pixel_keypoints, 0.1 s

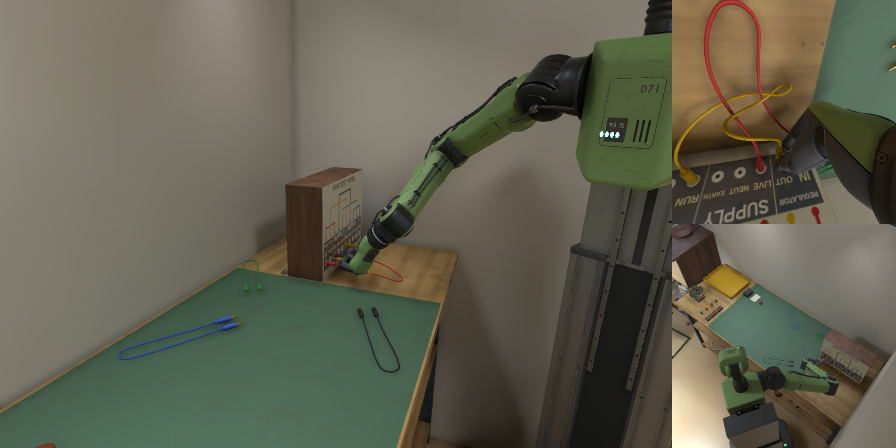R 20 100 1156, -65 1 76, -18 97 -16, 0, tips 13 37 126, 16 58 127, 6 45 63, -10 43 56. Base. Camera 478, 1 -96 -28

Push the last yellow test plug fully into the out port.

R536554500507546500505556500t502512497i501488497m500500502r500499502 B500500500
